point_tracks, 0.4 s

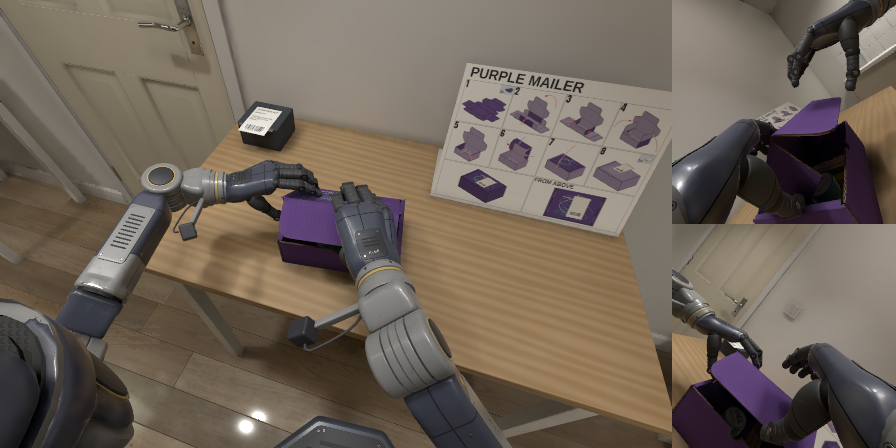R 12 6 518, -14 -6 99, -16 -98 -8, 80, tips 15 -1 125, 21 95 126, 4 95 125, -13 95 122, -28 95 107. L -73 -37 643, 70 36 61, -70 53 49, 73, tips 15 -6 124, 21 -97 124, 4 -92 125, -12 -93 121, -28 -94 107. Base. Head 12 52. Camera 1385, 0 -62 -79
0: (358.2, 234.1, 0.399)
1: (347.5, 257.7, 0.522)
2: (337.6, 195.3, 0.514)
3: (0.015, -0.001, 0.125)
4: (0.021, 0.095, 0.126)
5: (0.004, 0.095, 0.125)
6: (-0.013, 0.095, 0.122)
7: (-0.028, 0.095, 0.107)
10: (244.3, 176.8, 0.569)
11: (283.0, 217.1, 0.666)
12: (313.5, 190.6, 0.620)
13: (0.015, -0.006, 0.124)
14: (0.021, -0.097, 0.124)
15: (0.004, -0.092, 0.125)
16: (-0.012, -0.093, 0.121)
17: (-0.028, -0.094, 0.107)
base: (0.000, 0.000, 0.000)
head: (0.210, 0.906)

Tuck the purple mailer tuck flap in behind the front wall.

0: (357.4, 233.9, 0.401)
1: (347.0, 257.8, 0.524)
2: (337.0, 195.2, 0.516)
4: (0.021, 0.095, 0.125)
6: (-0.013, 0.095, 0.121)
10: (244.3, 178.8, 0.574)
11: (279.7, 221.2, 0.674)
12: (316.1, 189.9, 0.621)
13: (0.015, 0.015, 0.120)
14: (0.021, -0.090, 0.126)
15: (0.004, -0.093, 0.125)
16: (-0.012, -0.092, 0.122)
17: (-0.027, -0.093, 0.107)
